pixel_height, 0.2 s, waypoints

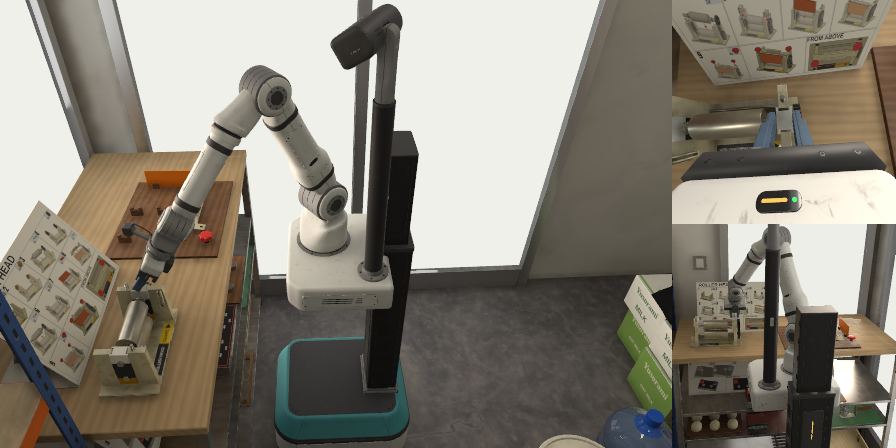R -495 946 952, -57 82 -3, -6 0 100, 23. Base. Camera 1099, 0 62 78, 100 -1 0

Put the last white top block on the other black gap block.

R137281153500501500485 B500500500
